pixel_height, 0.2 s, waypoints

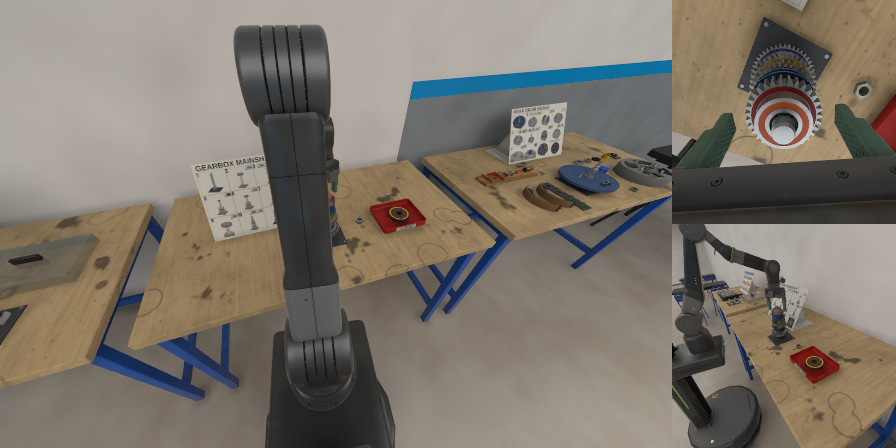R -41 481 630, 1 100 0, 67 -1 75, 94. Camera 688, 0 70 71, 100 0 0

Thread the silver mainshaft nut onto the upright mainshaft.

R329191227500485500486
